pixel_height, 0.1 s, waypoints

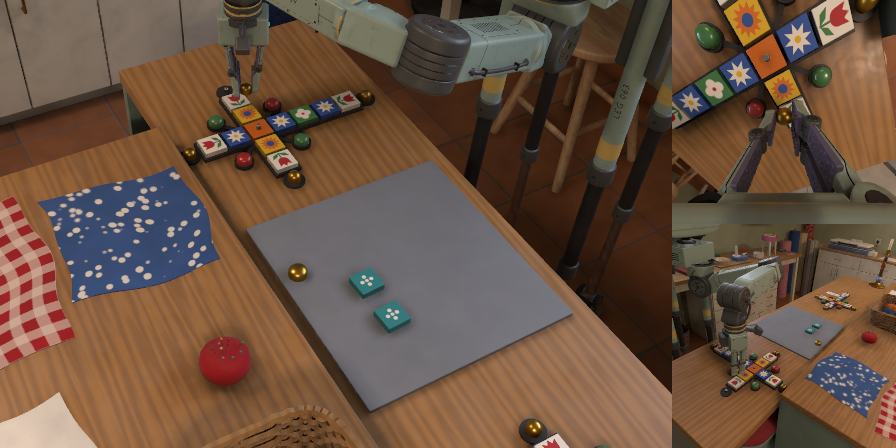R -112 987 1277, 1 100 0, -100 1 -5, 19. Camera 1054, 4 73 69, 100 -5 0

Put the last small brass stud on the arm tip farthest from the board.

R227072055500493501481
